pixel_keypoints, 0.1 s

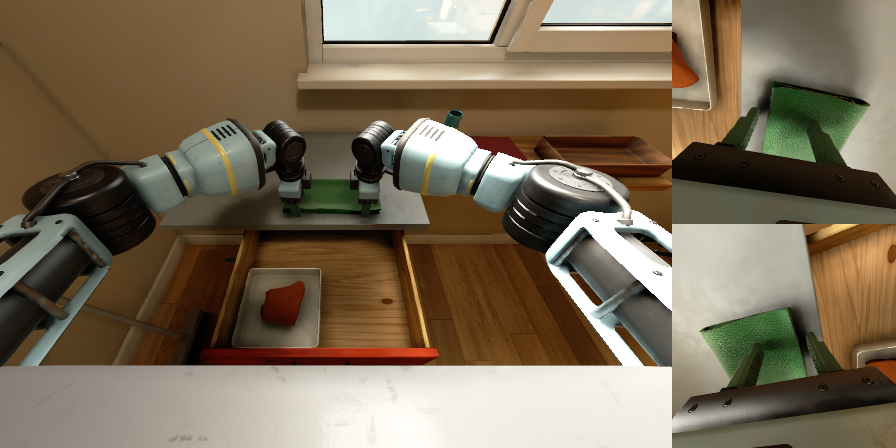R 81 -58 656, 2 51 86, -6 86 -51, 60. L -106 -63 661, 1 51 86, 5 -86 50, 68. Base. Head 0 52. Camera 653, 0 -62 -79

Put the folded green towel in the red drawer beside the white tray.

R531430516528456513528491514 L456428516464454510461487518 B500500500 E500500
